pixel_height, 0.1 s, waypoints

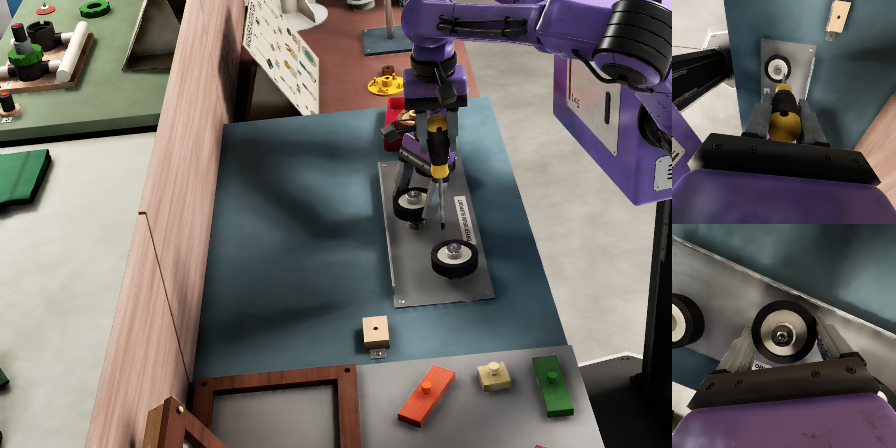R 35 1067 1579, -30 93 -20, -57 0 82, 79. L 74 846 1414, 0 100 0, -100 0 5, 35. Base. Camera 1123, -6 57 82, 99 10 0

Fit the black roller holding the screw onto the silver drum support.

R414206044499500500490 L437141278500499500490 B501500500
